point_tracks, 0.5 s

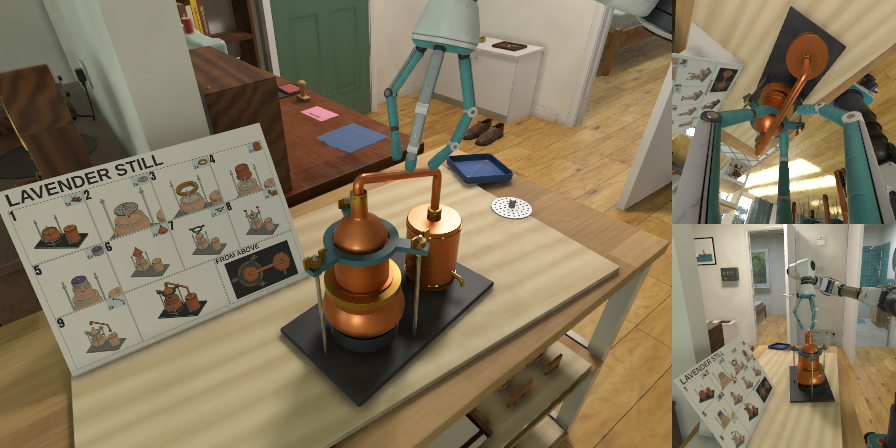R 110 -92 594, -17 90 39, 66 40 -63, 46, tips 0 -29 200, 25 14 200, -25 14 200. Base. Camera 1329, -7 -81 -58
0: (435.7, 68.5, 0.547)
1: (395.6, 151.1, 0.615)
2: (432.0, 165.2, 0.573)
3: (0.000, -0.029, 0.200)
4: (0.025, 0.014, 0.200)
5: (-0.025, 0.014, 0.200)
base: (0.000, 0.000, 0.000)

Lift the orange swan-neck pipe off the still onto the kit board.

0: (431.8, 84.8, 0.554)
1: (392.4, 164.5, 0.622)
2: (428.4, 179.5, 0.580)
4: (0.026, 0.015, 0.200)
5: (-0.026, 0.014, 0.200)
